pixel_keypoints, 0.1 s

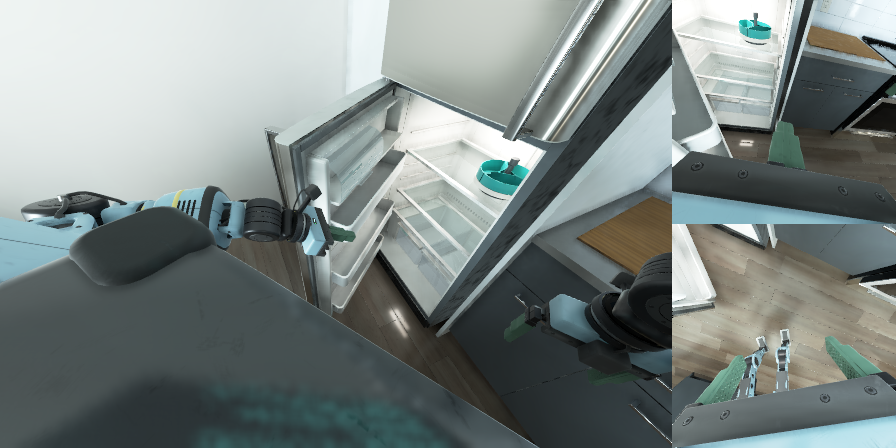R 365 220 379, 0 71 71, 85 37 -37, 110. L 32 30 545, 84 17 52, 28 68 -68, 0. Base. Head 32 45. Camera 1438, 0 -71 -71

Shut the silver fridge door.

R776653498671661499763729499 L468505499 B493511505 E499500
